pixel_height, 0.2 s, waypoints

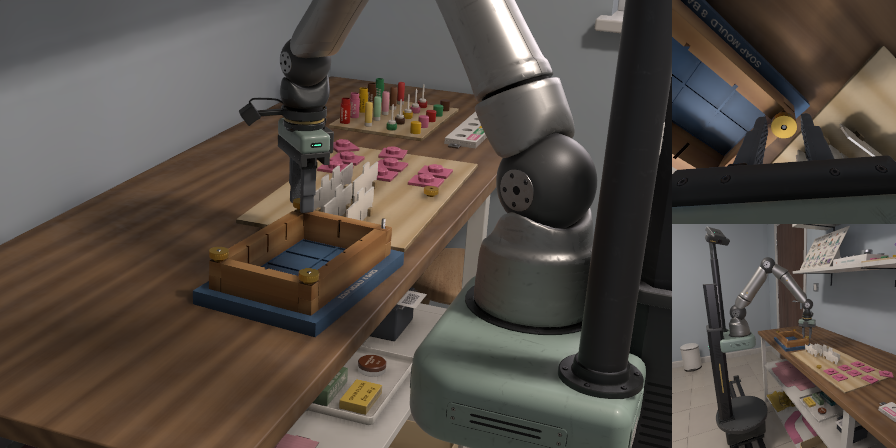R -34 556 1561, 0 100 0, -37 0 93, 36. Base. Camera 639, 1 36 93, 100 -4 0

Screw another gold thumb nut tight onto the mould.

R301199083500448500500 B500500500
